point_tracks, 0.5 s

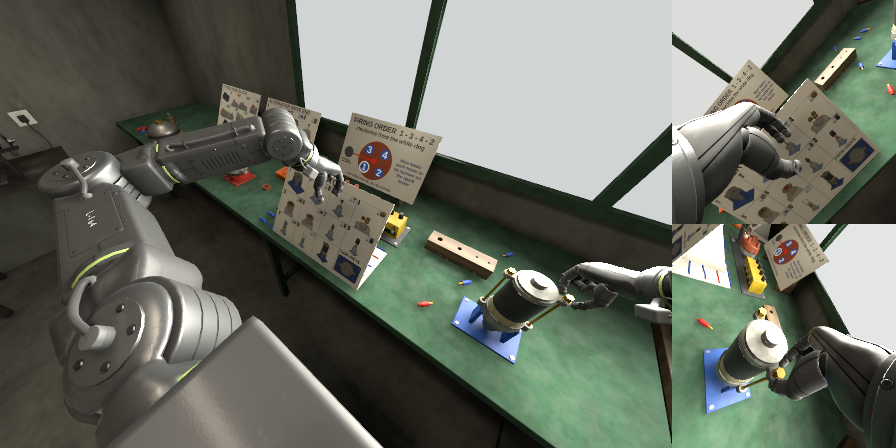R 467 146 445, 1 73 69, -7 -68 73, 10, tips 13 24 104, 13 56 105, 5 37 58, -8 33 52, -18 33 47. L -18 -74 567, 0 71 70, -76 46 -46, 33, tips 12 -16 105, 20 -62 105, 5 -63 106, -8 -34 55, -18 -33 50. Base. Camera 664, 0 -71 -70
0: (622.4, 259.1, 0.363)
1: (576.4, 303.5, 0.434)
2: (563.8, 289.5, 0.456)
3: (0.013, 0.024, 0.104)
4: (0.013, 0.056, 0.105)
5: (0.005, 0.037, 0.058)
6: (-0.008, 0.033, 0.052)
7: (-0.018, 0.033, 0.047)
10: (326.3, 149.0, 0.482)
11: (319.3, 198.1, 0.554)
12: (335.8, 189.7, 0.579)
13: (0.012, -0.016, 0.105)
14: (0.020, -0.062, 0.105)
15: (0.005, -0.063, 0.106)
16: (-0.008, -0.034, 0.055)
17: (-0.018, -0.033, 0.050)
base: (0.000, 0.000, 0.000)

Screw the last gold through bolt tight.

0: (625.5, 259.9, 0.360)
1: (578.4, 302.7, 0.435)
2: (562.9, 289.2, 0.455)
5: (0.005, 0.037, 0.061)
6: (-0.008, 0.033, 0.055)
7: (-0.018, 0.033, 0.048)
10: (326.6, 149.0, 0.483)
11: (319.4, 198.1, 0.554)
12: (336.0, 189.7, 0.579)
